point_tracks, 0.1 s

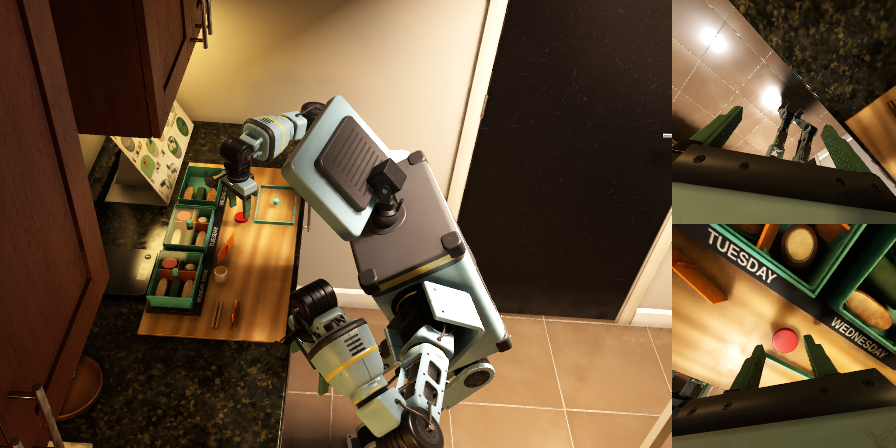R -281 -45 2093, -5 74 68, -68 -52 51, 54. L -56 301 1504, -6 74 67, -50 -61 62, 110. Base. Camera 1446, 6 -74 -67
0: (237.1, 175.4, 2.012)
1: (246.6, 214.0, 2.074)
2: (231.0, 201.2, 2.112)
10: (310.5, 330.0, 1.423)
11: (293.7, 344.5, 1.544)
12: (323.5, 389.7, 1.464)
base: (0.000, 0.000, 0.000)

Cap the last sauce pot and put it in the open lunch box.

0: (237.4, 181.3, 2.026)
1: (246.7, 219.4, 2.088)
2: (231.2, 206.5, 2.126)
10: (310.5, 330.1, 1.423)
11: (293.7, 344.5, 1.543)
12: (323.5, 389.8, 1.463)
